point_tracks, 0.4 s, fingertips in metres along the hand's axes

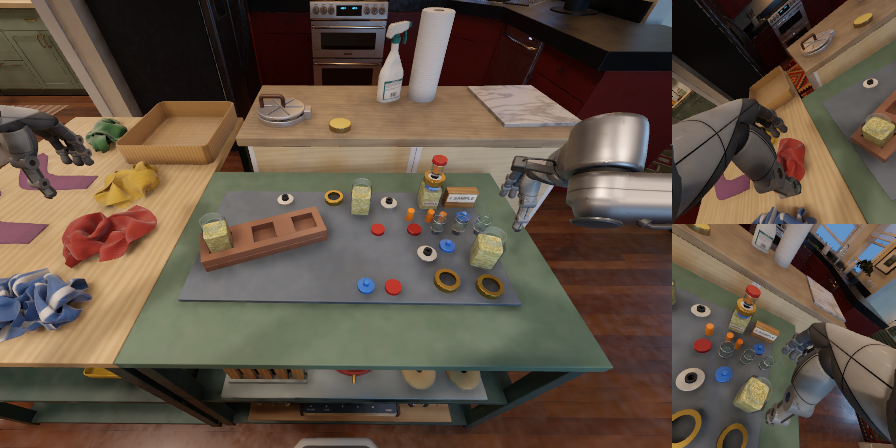R 373 -36 593, 0 70 72, 29 -69 67, 90, tips 10 -2 134, 25 105 136, 6 104 135, -11 105 131. L -480 -91 497, -1 70 72, 10 71 -69, 78, tips 11 -4 134, 25 -97 136, 7 -98 135, -11 -98 131. Base. Head 0 46. Camera 601, 0 -70 -72
0: (540.3, 157.3, 0.507)
1: (514.1, 224.0, 0.556)
2: (507.5, 190.4, 0.630)
3 thumb: (0.010, -0.002, 0.134)
4 index: (0.025, 0.105, 0.136)
5 middle: (0.006, 0.104, 0.135)
6 ring: (-0.011, 0.105, 0.131)
10: (10.2, 104.9, 0.411)
11: (49.3, 189.5, 0.464)
12: (80.7, 157.1, 0.531)
13 thumb: (0.011, -0.004, 0.134)
14 index: (0.025, -0.097, 0.136)
15 middle: (0.007, -0.098, 0.135)
16 ring: (-0.011, -0.098, 0.131)
base: (0.000, 0.000, 0.000)
head: (0.001, 0.799)

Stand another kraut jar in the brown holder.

0: (526.8, 179.8, 0.543)
1: (503.1, 239.5, 0.595)
2: (498.3, 207.6, 0.664)
3 thumb: (0.010, 0.000, 0.134)
4 index: (0.025, 0.102, 0.135)
5 middle: (0.006, 0.101, 0.135)
6 ring: (-0.011, 0.103, 0.131)
10: (10.3, 104.9, 0.411)
11: (49.3, 189.5, 0.464)
12: (80.8, 157.1, 0.531)
14 index: (0.025, -0.098, 0.136)
